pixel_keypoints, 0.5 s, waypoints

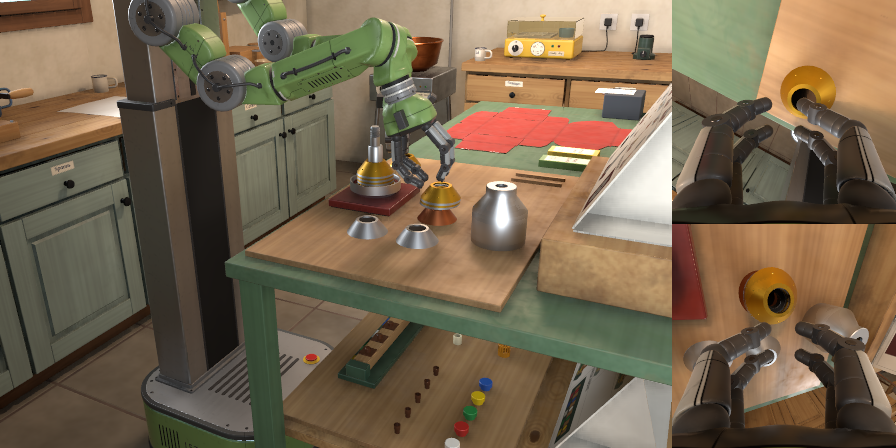R 176 -91 1183, 39 90 21, 84 -25 -47, 26, tips 18 -21 146, 18 20 146, -18 21 147, -18 -21 147. L 155 -199 1591, 8 77 64, -15 64 -75, 27, tips 19 21 146, 18 -21 146, -18 -21 147, -18 21 147. Base. Camera 481, -3 -93 -38

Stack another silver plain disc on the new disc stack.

R518377484528474486549469483t500500500i500500500m500500500r500500500 L560315500560385501562372498t500500500i500500500m500500500r500500500 B500500500
